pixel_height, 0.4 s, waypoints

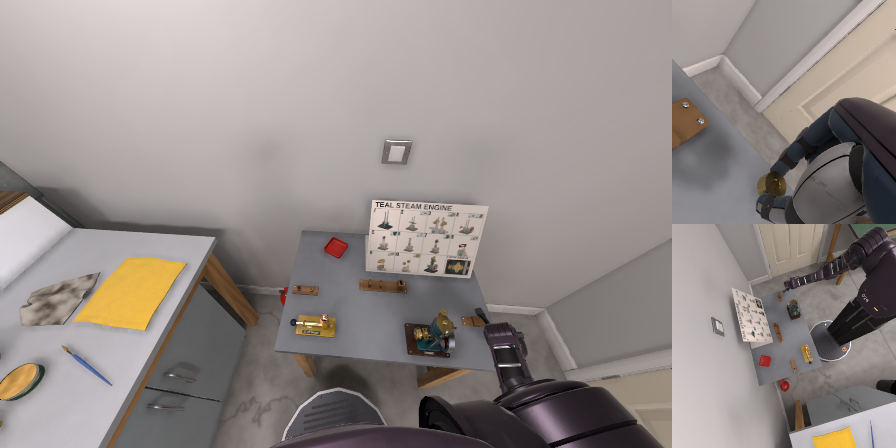R 509 784 184, 0 100 1, 100 0 9, 7, tips 13 25 104, 14 50 105, 6 38 53, -8 35 48, -18 35 43. Base. Camera 829, 0 75 66, 100 0 0

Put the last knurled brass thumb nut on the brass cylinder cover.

R496344045500500500493t502514496i502486495m500500500r499501500l500500500 B494462435
